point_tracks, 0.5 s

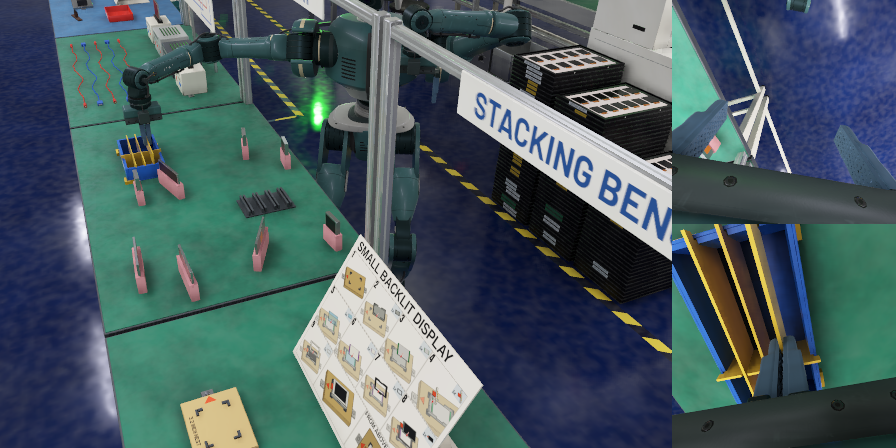R -602 -265 2000, 0 83 55, 92 -21 33, 2. L 204 -345 1699, 0 83 55, 99 7 -9, 110. Base. Camera 960, 0 -83 -55
0: (140.0, 104.6, 1.933)
1: (142.8, 140.4, 1.996)
2: (149.8, 139.3, 2.003)
10: (413.6, 52.4, 1.633)
11: (434.5, 97.1, 1.693)
12: (386.4, 94.8, 1.705)
base: (0.000, 0.000, 0.000)

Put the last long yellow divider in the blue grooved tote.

0: (140.7, 108.4, 1.940)
1: (143.8, 144.0, 2.003)
2: (150.1, 142.9, 2.010)
